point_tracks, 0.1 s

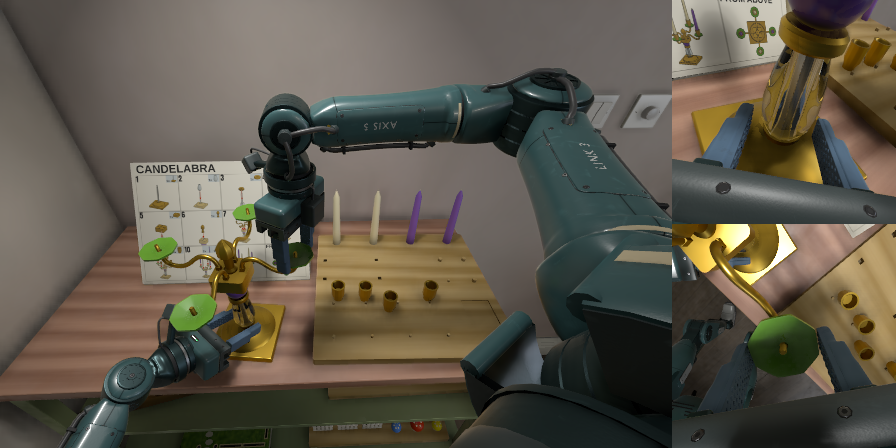R -66 47 484, -3 80 60, 45 -53 72, 58. L -187 198 604, 58 -19 79, 79 37 -48, 54. Base. Head -35 37. Camera 568, 0 -80 -61
0: (290.3, 187.7, 0.412)
1: (280.7, 266.8, 0.456)
2: (307.1, 238.2, 0.512)
10: (185.7, 352.0, 0.509)
11: (255.2, 330.2, 0.586)
12: (231.7, 310.8, 0.622)
base: (0.000, 0.000, 0.000)
head: (-0.619, 0.651)

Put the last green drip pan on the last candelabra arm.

0: (290.0, 189.4, 0.414)
1: (282.3, 266.0, 0.462)
2: (305.4, 240.8, 0.511)
10: (186.1, 353.4, 0.511)
11: (255.3, 332.2, 0.589)
12: (232.0, 312.9, 0.625)
